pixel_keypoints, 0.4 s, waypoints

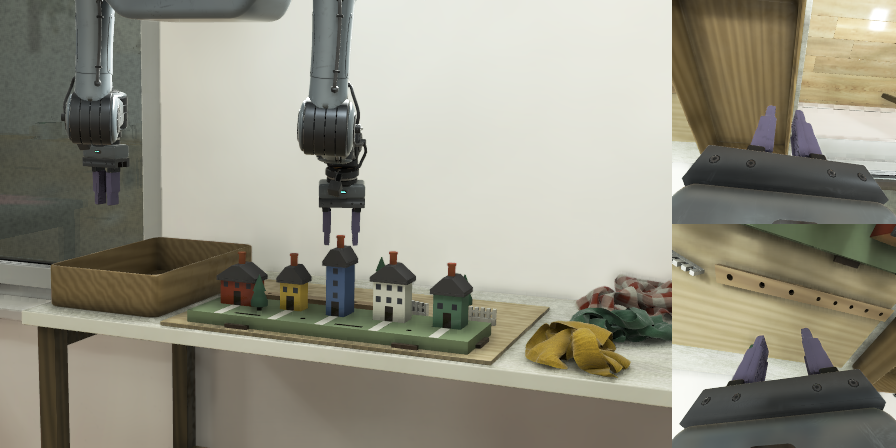R 10 30 2290, -2 96 29, -100 -1 -2, 48. L -512 -56 2431, -1 99 14, -87 -8 49, 25. Base. Camera 517, 1 -99 -15

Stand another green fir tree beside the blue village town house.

R539459537557538532528534544 L270382500 B500500500
